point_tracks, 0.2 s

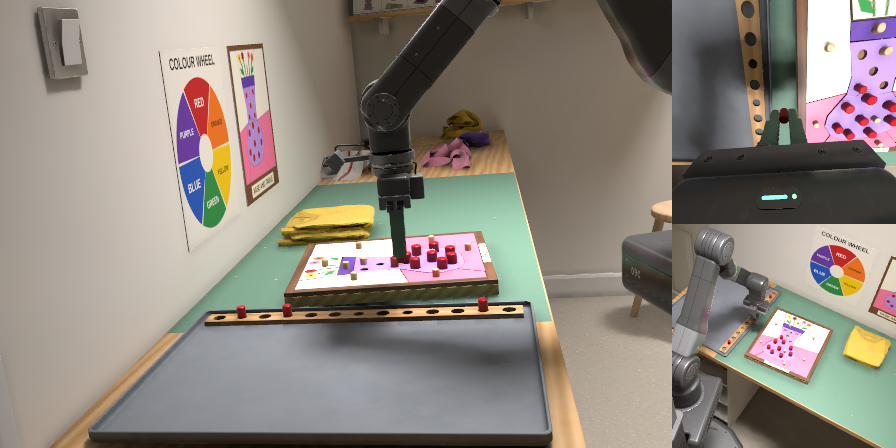R 99 37 1206, 10 97 22, 8 -23 97, 13. Base. Camera 420, -10 -97 -23
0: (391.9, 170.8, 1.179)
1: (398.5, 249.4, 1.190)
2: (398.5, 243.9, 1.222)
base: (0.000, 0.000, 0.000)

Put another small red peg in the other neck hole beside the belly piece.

0: (389.7, 164.4, 1.230)
1: (395.5, 239.5, 1.243)
2: (396.6, 235.2, 1.270)
